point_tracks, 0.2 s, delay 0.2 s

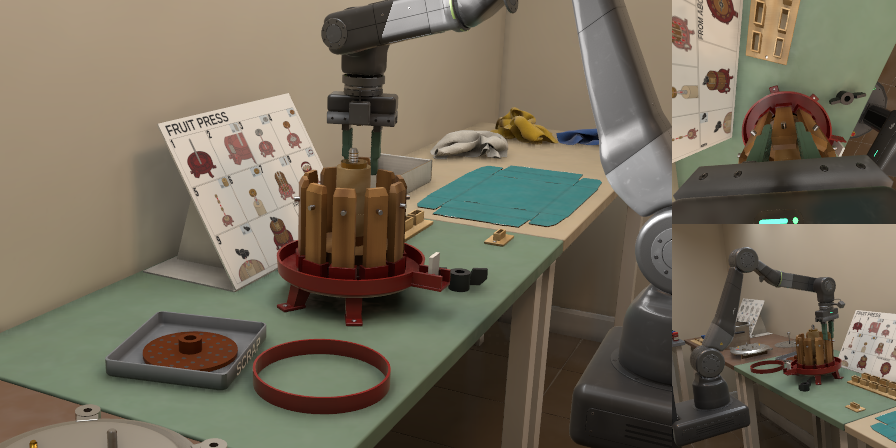R 42 -96 1548, -2 96 28, 98 7 -16, 33. Base. Camera 542, 2 -96 -28
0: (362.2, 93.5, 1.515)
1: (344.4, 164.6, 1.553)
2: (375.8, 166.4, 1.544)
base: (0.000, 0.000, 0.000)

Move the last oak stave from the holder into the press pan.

0: (362.1, 100.0, 1.518)
1: (354.1, 171.3, 1.553)
2: (365.9, 172.0, 1.549)
